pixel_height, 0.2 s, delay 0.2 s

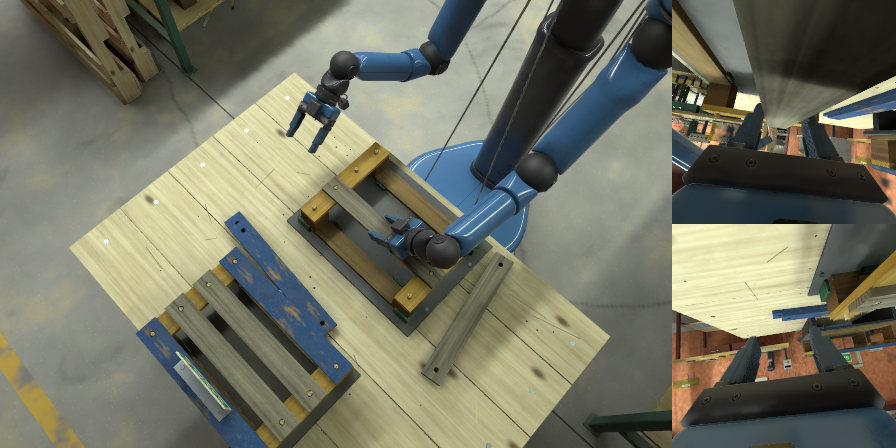R -92 1177 742, -50 61 -61, 77 0 -64, 69. L 118 1214 503, -54 65 53, -71 -1 -71, 53. Base. Camera 1328, 0 92 39, 100 0 0

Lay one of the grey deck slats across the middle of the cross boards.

R300141149500500500500 L381228110500500499490 B500500500
